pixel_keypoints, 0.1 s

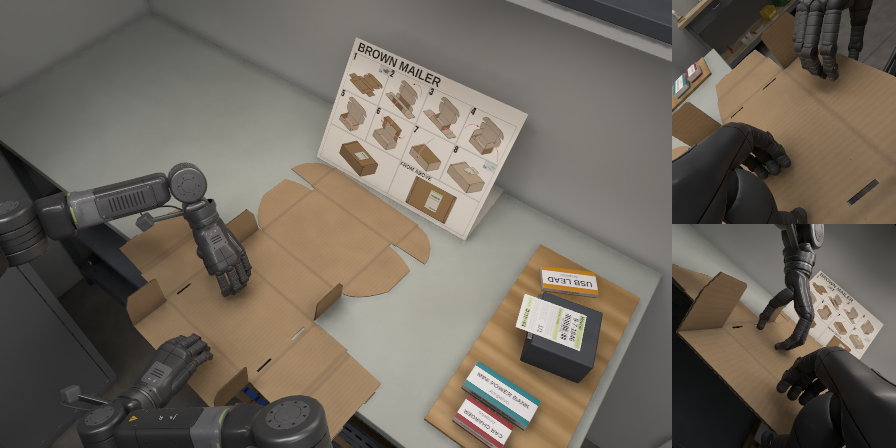R -280 259 1020, 18 23 96, 38 -91 15, 42, tips 15 17 124, 21 74 125, 3 74 125, -12 75 122, -28 77 109. L -240 116 1127, -7 62 78, -63 -64 45, 44, tips 15 -16 124, 21 -76 124, 4 -75 123, -13 -78 121, -28 -80 109. Base. Camera 1832, 1 -61 -79

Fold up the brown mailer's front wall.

R318698489344719491357676490t500501500i500500500m500501500r500500500l500500500 L378538509374569510392604509t500500500i500497501m499494503r500500500l501500500 B500500500
